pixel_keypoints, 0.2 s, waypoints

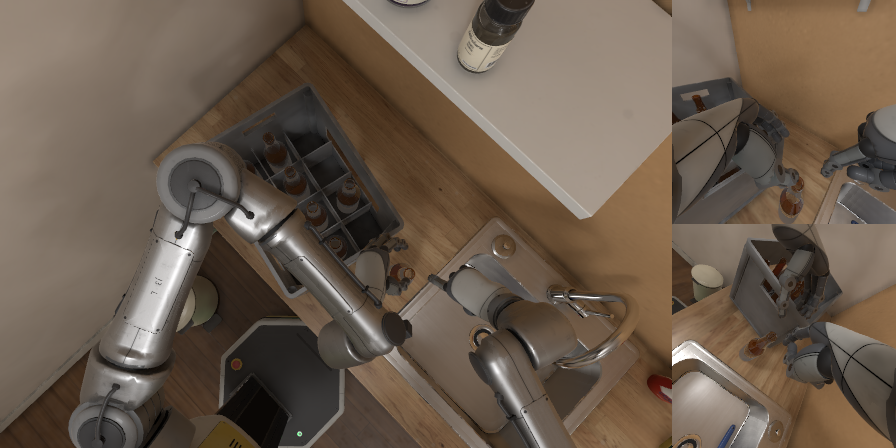R 256 143 815, 24 19 95, -72 -62 30, 0, tips 27 86 101, 31 118 131, 5 43 71, -11 41 63. L 135 81 822, 60 0 80, 17 98 -13, 53, tips 13 -16 134, 25 -85 136, 7 -85 136, -11 -86 131. Camera 1139, -1 -14 -99

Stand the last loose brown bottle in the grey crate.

R629602500629609500621599500t500500501i500499501m500499499r500500500 L540585536574602531565547533t500500500i500501500r500500500
